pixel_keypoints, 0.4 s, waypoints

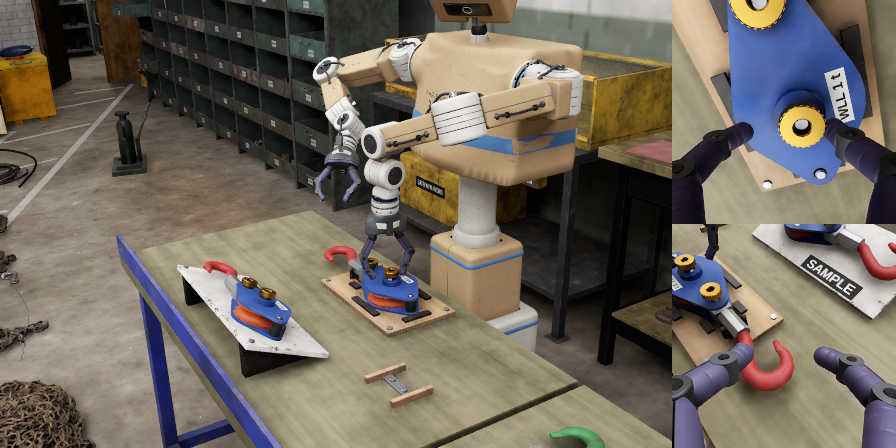R -4 -71 1874, -18 83 -52, -97 -6 24, 46, tips 0 -31 146, 0 31 147. L 113 107 1644, 4 92 38, 98 -12 19, 53, tips 0 38 147, 0 -32 147. Base. Camera 807, -4 -93 -37

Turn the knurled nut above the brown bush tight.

R505403500511459499483457501t500500500i500500500 L537500492552571491524577492t500496500i500499500 B500501500
